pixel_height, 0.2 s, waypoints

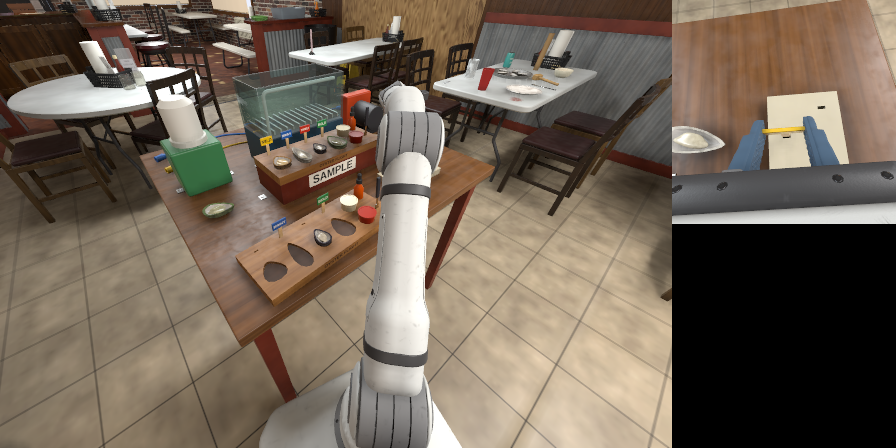R 272 400 839, 50 78 38, 60 0 -80, 39. Base. Camera 498, 0 68 74, 100 0 0

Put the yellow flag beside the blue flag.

R415135133500499500497
